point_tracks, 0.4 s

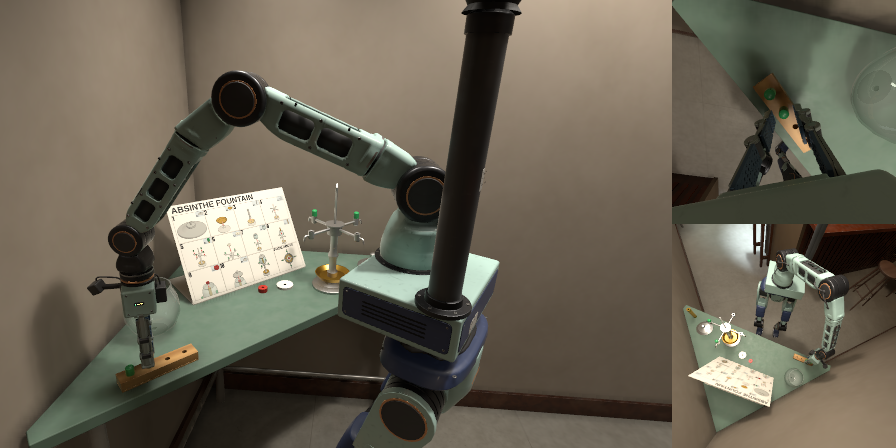R -418 285 886, -6 93 35, -39 -34 85, 35. Base. Camera 658, 5 -94 -35
0: (140.4, 304.5, 0.844)
1: (146.4, 359.1, 0.863)
2: (146.6, 343.8, 0.909)
base: (0.000, 0.000, 0.000)

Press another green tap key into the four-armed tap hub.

0: (141.2, 310.3, 0.849)
1: (147.2, 364.3, 0.868)
2: (147.4, 349.0, 0.914)
